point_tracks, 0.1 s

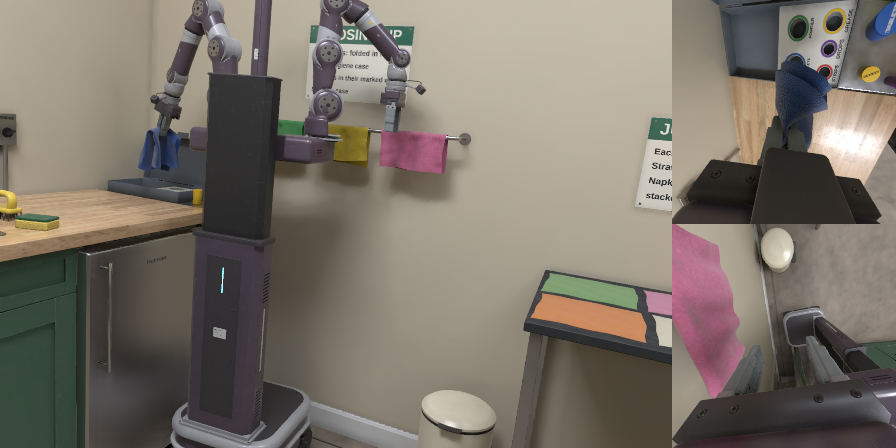R 186 -318 1814, -9 98 18, -35 13 -93, 60. L -675 -356 2104, -38 86 34, 75 50 -43, 10. Base. Camera 1270, 9 -98 -18
0: (394.9, 90.8, 1.793)
1: (393.7, 127.9, 1.851)
2: (387.7, 127.3, 1.777)
10: (168.9, 101.9, 2.064)
11: (162.8, 132.6, 2.097)
12: (158.0, 129.3, 2.110)
base: (0.000, 0.000, 0.000)

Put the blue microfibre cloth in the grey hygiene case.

0: (394.2, 90.3, 1.788)
1: (393.2, 127.5, 1.847)
2: (387.1, 126.9, 1.772)
10: (167.7, 101.6, 2.059)
11: (161.4, 132.2, 2.094)
12: (157.4, 129.4, 2.105)
base: (-0.001, 0.000, 0.001)
